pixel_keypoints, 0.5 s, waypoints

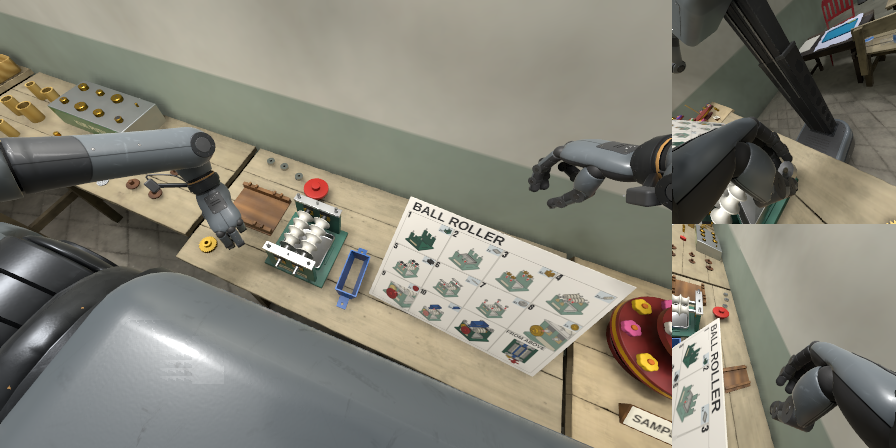R 374 -55 490, 1 50 87, -29 -83 48, 21, tips 17 28 123, 25 66 125, 6 65 125, -13 40 67. L -256 31 675, -1 49 87, -60 -70 39, 20, tips 16 -28 124, 25 -64 125, 6 -64 125, -14 -42 56. Base. Head 22 60. Camera 1545, 0 -50 -87

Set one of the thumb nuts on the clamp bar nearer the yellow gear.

R765375500718467498701437503t500500500i500500500m500500500r500500500 L414476385426513401429526407t501488497i499507498m500505498r500501500 B500500500
